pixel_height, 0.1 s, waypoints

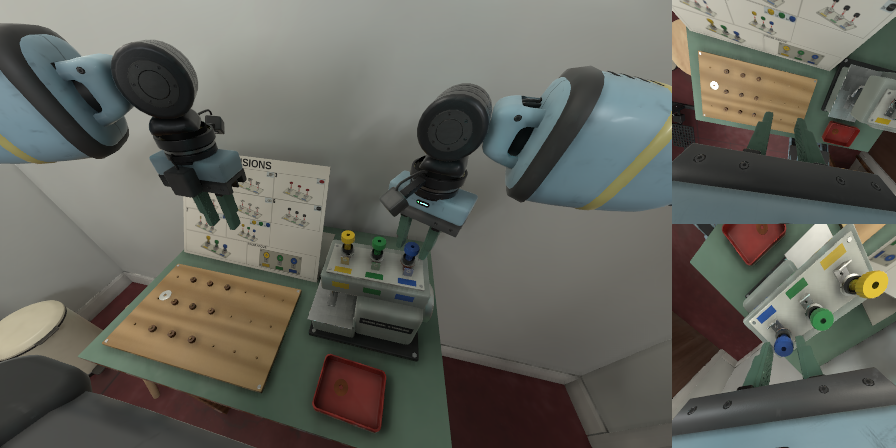R 136 291 271, 0 100 0, -77 0 64, 32. L -198 253 299, 0 100 0, 97 0 -23, 31. Base. Head 13 41. Camera 503, 0 66 75, 100 0 0

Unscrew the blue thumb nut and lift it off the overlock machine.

R412245212500499500486 L222219250500501500500 B500500500 E499500
